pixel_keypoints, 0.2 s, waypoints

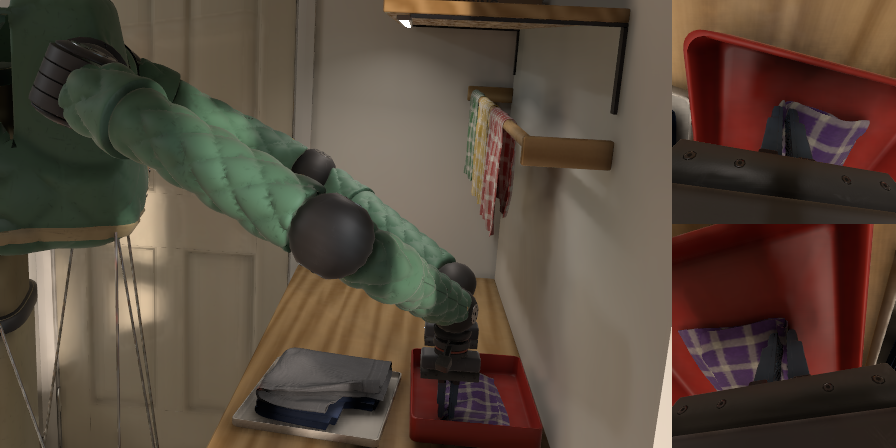R 215 364 1554, -5 97 23, -100 -6 7, 9. L 241 327 1718, -4 97 23, 100 6 -8, 6. Base. Camera 1529, 5 -97 -23

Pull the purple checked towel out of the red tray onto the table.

R615690498616776499604774498 L615644500618722500603721500 B500500500
